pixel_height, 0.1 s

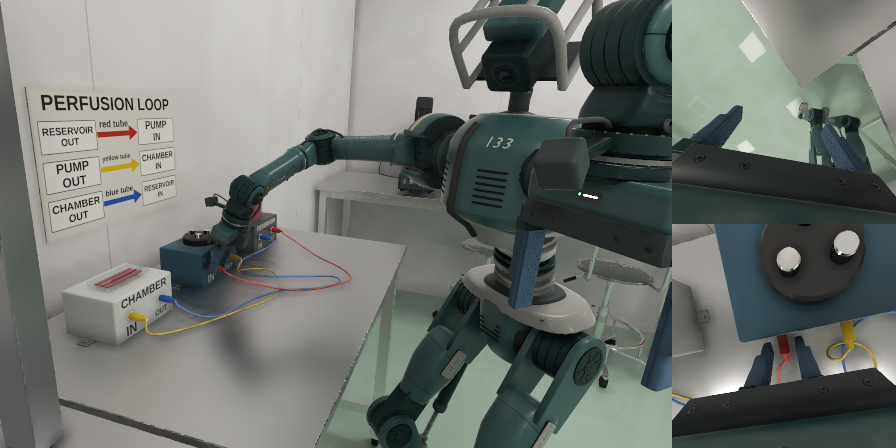R -269 399 979, -36 93 11, 29 -1 96, 30. L 202 160 302, 0 100 0, -39 0 92, 110. Base. Camera 454, 1 27 96, 100 -5 0

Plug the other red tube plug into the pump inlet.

R217263055 L579325294 B500500500
